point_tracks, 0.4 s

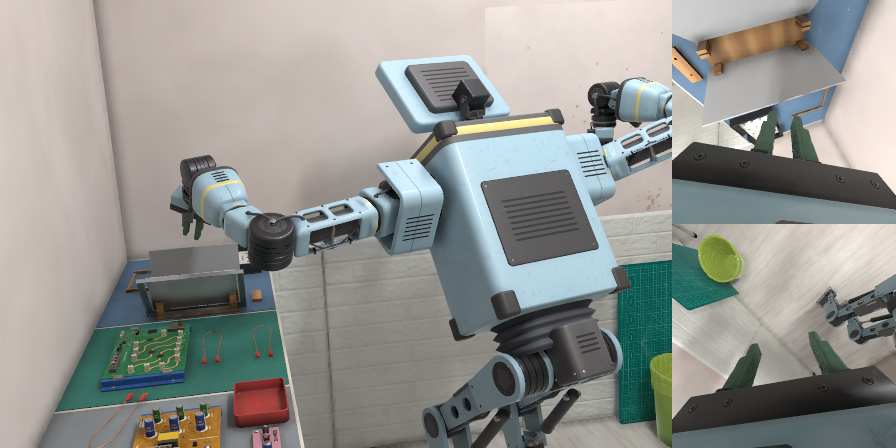R 761 -158 2052, 6 97 24, -33 24 -91, 67. L -367 21 1838, -21 70 69, -92 -37 9, 21. Base. Camera 1411, -6 -97 -24
0: (603.3, 125.4, 2.023)
1: (602.0, 165.0, 2.091)
2: (602.2, 170.3, 2.012)
10: (194.8, 197.3, 1.755)
11: (183.8, 228.2, 1.839)
12: (198.3, 234.2, 1.836)
base: (0.000, 0.000, 0.000)

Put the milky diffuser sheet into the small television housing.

0: (603.3, 125.4, 2.023)
1: (602.1, 165.0, 2.091)
2: (602.2, 170.3, 2.012)
10: (184.9, 205.9, 1.686)
11: (180.2, 234.4, 1.782)
12: (191.6, 243.6, 1.768)
